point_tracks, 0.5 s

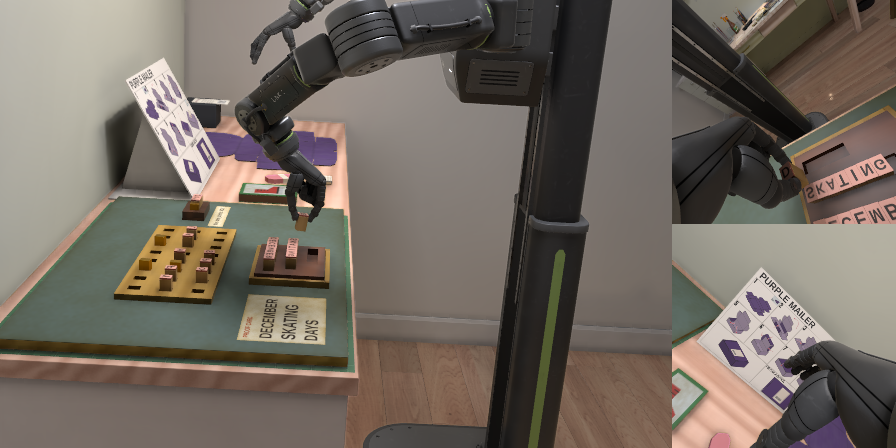R -140 -378 1984, -6 95 30, -100 -5 -2, 81, tips 13 -10 103, 18 89 104, 3 90 105, -11 90 102, -24 88 86. L -59 -16 1513, -16 95 27, -96 -8 -27, 5, tips 13 -27 104, 14 -53 105, 6 -37 53, -8 -35 48, -18 -35 43. Base. Camera 1343, 6 -95 -30
0: (276.8, 7.3, 1.948)
1: (296.5, 61.5, 1.985)
2: (253.3, 59.1, 1.983)
3: (0.013, -0.010, 0.103)
4: (0.018, 0.089, 0.104)
5: (0.003, 0.090, 0.105)
6: (-0.011, 0.090, 0.102)
7: (-0.024, 0.088, 0.086)
10: (311.8, 148.4, 1.480)
11: (294.7, 213.6, 1.509)
12: (308.6, 214.8, 1.516)
13: (0.013, -0.027, 0.104)
14: (0.014, -0.053, 0.105)
15: (0.006, -0.037, 0.053)
16: (-0.008, -0.035, 0.048)
17: (-0.018, -0.035, 0.043)
base: (0.000, 0.000, 0.000)

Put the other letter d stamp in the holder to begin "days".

0: (276.8, 7.4, 1.949)
1: (296.5, 61.7, 1.985)
2: (253.2, 59.2, 1.983)
10: (316.0, 165.6, 1.481)
11: (306.4, 230.8, 1.517)
12: (317.6, 231.4, 1.517)
13: (0.014, -0.038, 0.101)
14: (0.015, -0.042, 0.102)
15: (0.006, -0.038, 0.053)
16: (-0.008, -0.035, 0.047)
